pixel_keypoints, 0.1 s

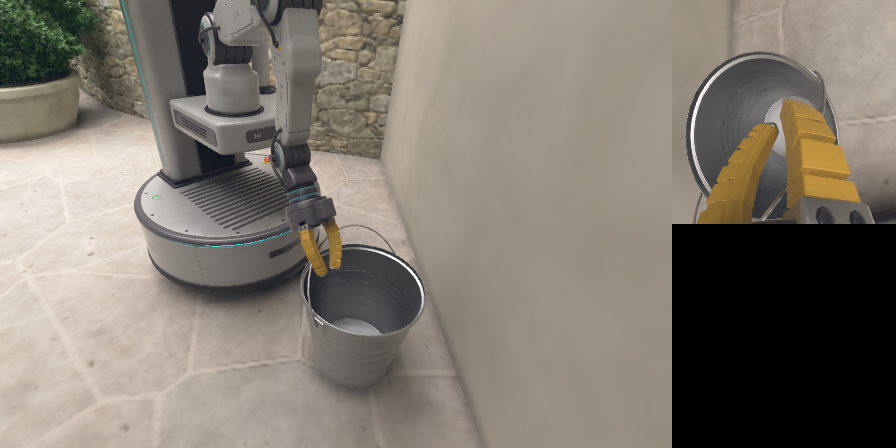R -20 95 651, 29 96 4, -94 29 -17, 14. Camera 772, 7 -81 -58

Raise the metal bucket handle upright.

R479482469500565490488570491
